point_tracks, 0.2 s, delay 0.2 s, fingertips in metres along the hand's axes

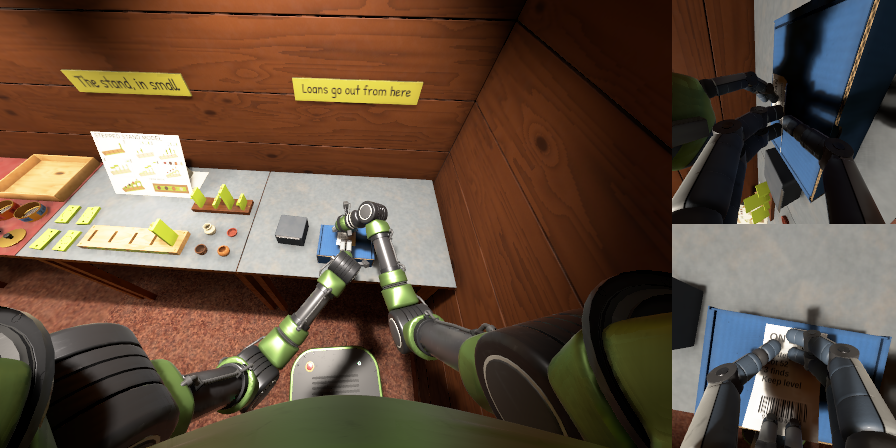R 35 23 934, -6 21 98, 99 -14 9, 6, tips 0 -12 145, 12 11 147, -12 11 146. L 38 86 878, 8 -46 88, -5 88 46, 0, tips 0 5 145, 12 -8 146, -12 -7 147. Base. Head -3 56. Camera 1685, 0 -56 -83
0: (346.6, 222.5, 0.817)
1: (340.3, 229.0, 0.933)
2: (346.4, 228.1, 0.935)
3 thumb: (0.000, -0.012, 0.145)
4 index: (0.012, 0.011, 0.147)
5 middle: (-0.012, 0.011, 0.146)
10: (343.5, 264.0, 0.772)
11: (344.6, 247.0, 0.883)
12: (344.9, 242.8, 0.873)
13 thumb: (0.000, 0.005, 0.145)
14 index: (0.012, -0.008, 0.146)
15 middle: (-0.012, -0.007, 0.147)
base: (0.000, 0.000, 0.000)
head: (-0.055, 0.974)

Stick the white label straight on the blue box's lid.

0: (346.9, 224.0, 0.824)
1: (340.3, 230.5, 0.939)
2: (346.5, 229.5, 0.942)
3 thumb: (0.000, -0.012, 0.146)
4 index: (0.012, 0.010, 0.147)
5 middle: (-0.012, 0.011, 0.147)
10: (343.4, 264.1, 0.772)
11: (344.5, 247.6, 0.883)
12: (344.9, 243.3, 0.874)
13 thumb: (0.000, -0.005, 0.140)
14 index: (0.012, 0.003, 0.141)
15 middle: (-0.012, 0.004, 0.142)
